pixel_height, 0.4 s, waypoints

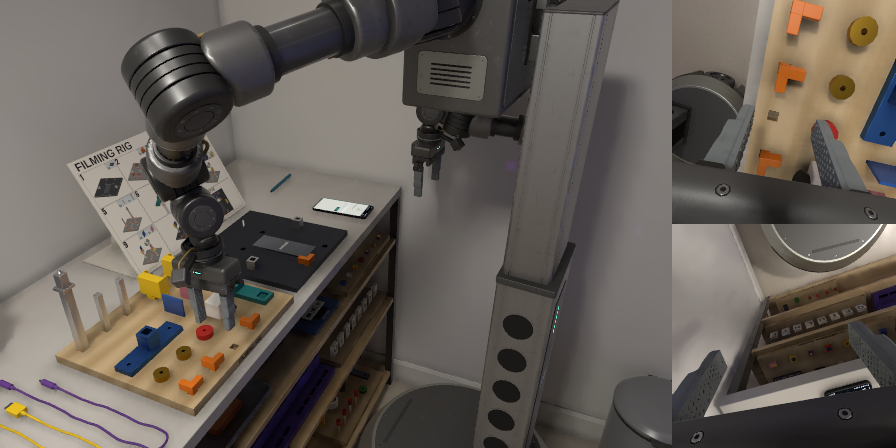R 234 606 1334, 0 100 0, -51 0 -86, 110. L -227 602 762, 3 100 -7, -91 5 42, 52. Base. Camera 703, -1 48 88, 100 2 0

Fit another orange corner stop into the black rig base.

R426183097 L205342070499500500500 B500500500
